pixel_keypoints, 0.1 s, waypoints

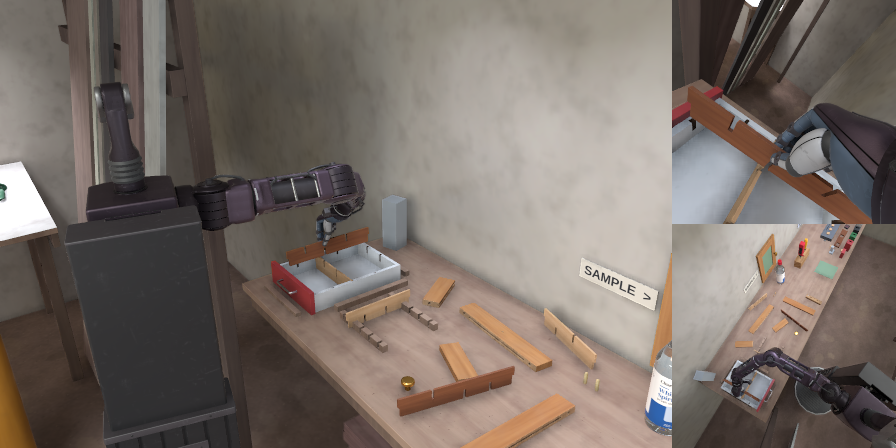R -38 54 1876, -10 94 32, -56 -32 76, 0, tips 13 33 104, 19 45 106, 5 45 105, -8 32 50, -18 34 44. Base. Camera 1796, -5 -91 -41

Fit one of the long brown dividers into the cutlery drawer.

R490475502488533502485530502t504529483i497484492m499485491r500500500l500500500 B500500500
